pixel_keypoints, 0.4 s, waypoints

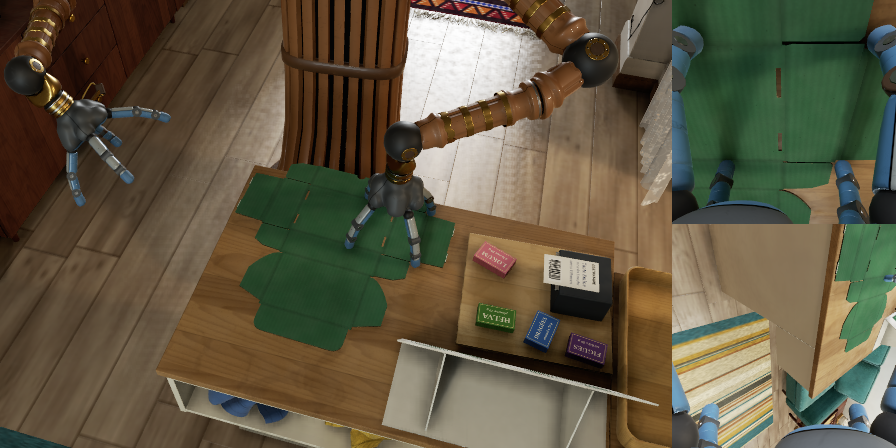R -487 -142 1573, 60 61 52, 36 37 -86, 195, tips 0 -137 159, 138 0 162, 0 138 162, -138 0 162. L 130 5 1595, -3 61 79, 89 -34 30, 195, tips 0 111 178, 110 1 179, -1 -110 179, -111 1 178. Base. Camera 2119, 1 -62 -78

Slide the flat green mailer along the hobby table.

R262405569307433556304463553t500501500i500500500m500500500r500500500 L535452504569479504493524504t500496501i500499500m501500500r504498501 B500500500
